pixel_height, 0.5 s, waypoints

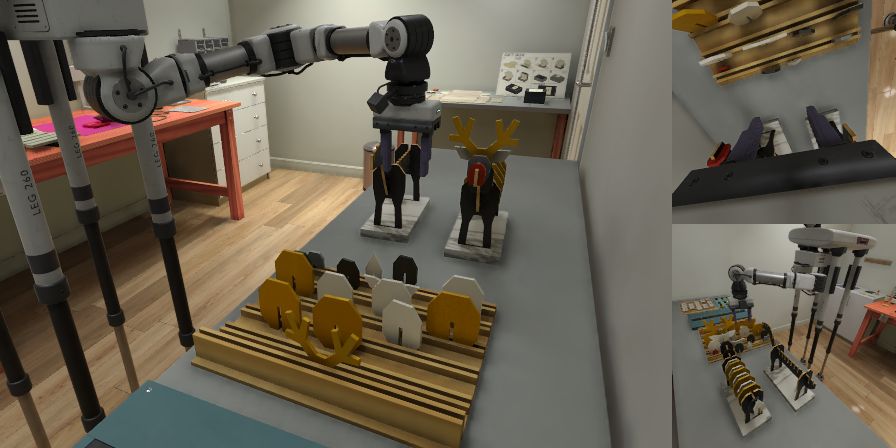R 124 252 808, 3 100 4, -88 0 48, 62. Base. Camera 493, -1 41 91, 100 2 0

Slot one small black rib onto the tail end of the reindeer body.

R406228137500500500500 B500500500
